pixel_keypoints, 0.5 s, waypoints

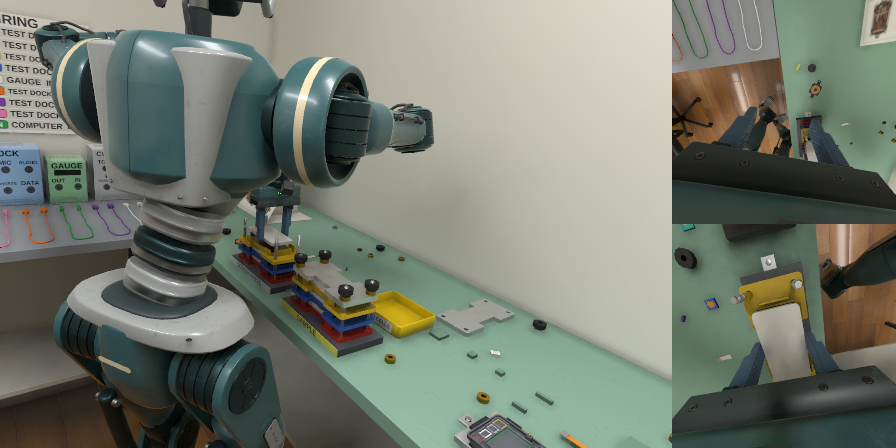R -153 22 1038, -11 95 29, -79 9 -60, 56. L -364 -241 1138, -11 95 30, 95 2 30, 72. Base. Camera 1269, 11 -95 -29

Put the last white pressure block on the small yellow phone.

R440446504448516501424521507 L363292500 B500500500
